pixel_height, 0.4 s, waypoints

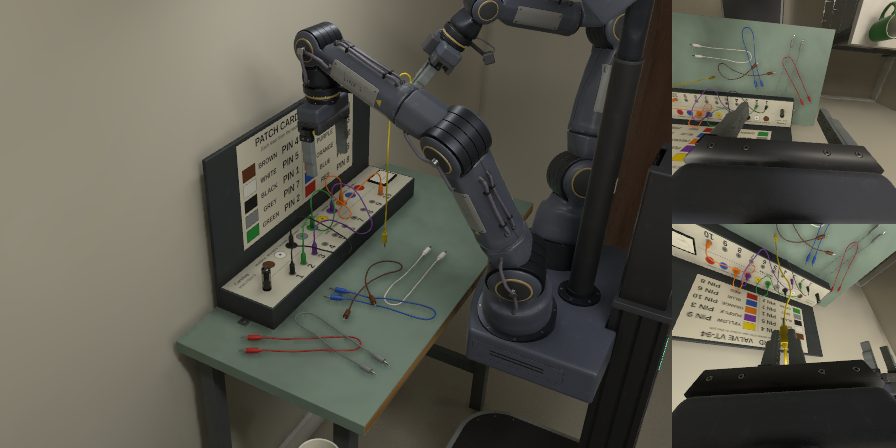R 174 639 1574, -58 81 -1, 2 0 -100, 10. L -17 677 1308, 6 100 -3, -52 1 -85, 100. Base. Camera 1110, 0 53 85, 100 0 0

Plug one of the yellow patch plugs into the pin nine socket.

R414086471500500500490 L326157433 B500500500
